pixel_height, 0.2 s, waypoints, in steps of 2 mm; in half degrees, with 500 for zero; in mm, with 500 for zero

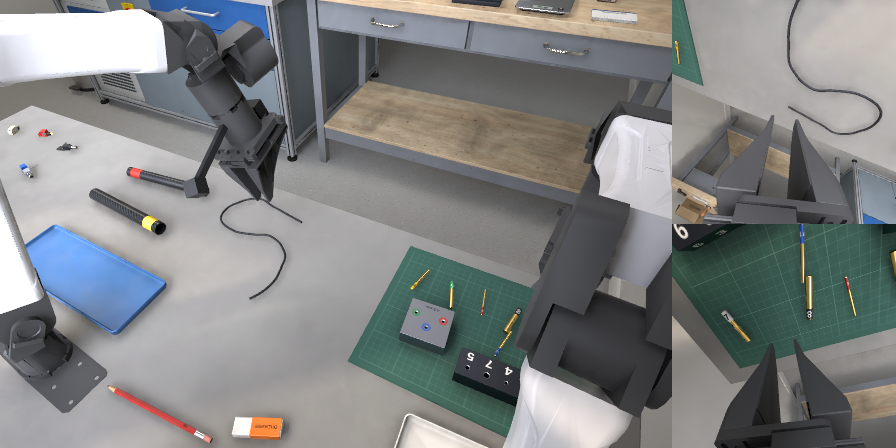R 287 497 339, 3 100 3, -81 1 58, 22. L -136 429 502, 34 94 8, -85 27 45, 22. Camera 1404, -3 71 71, 100 4 0

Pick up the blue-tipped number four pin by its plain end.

R544308450499504502494 L261193487500500500500
